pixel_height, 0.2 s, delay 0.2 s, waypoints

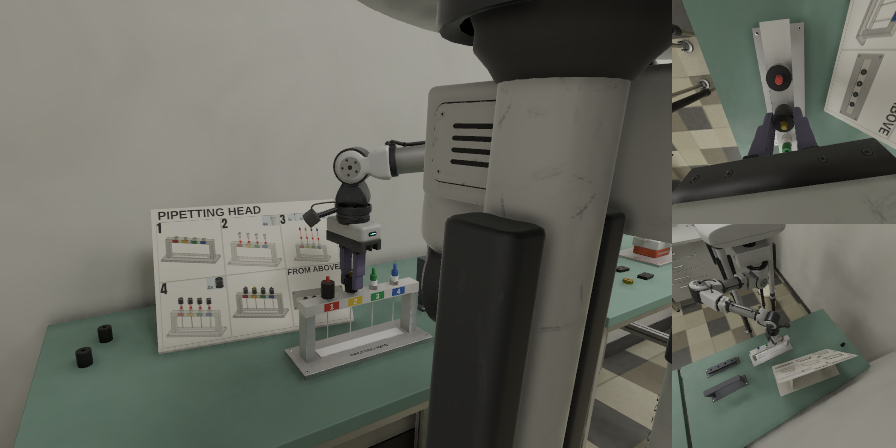R 33 296 747, 0 100 0, -59 0 80, 25. Base. Camera 449, 0 24 97, 100 -1 0

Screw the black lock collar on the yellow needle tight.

R350279153500505500510 B500501500
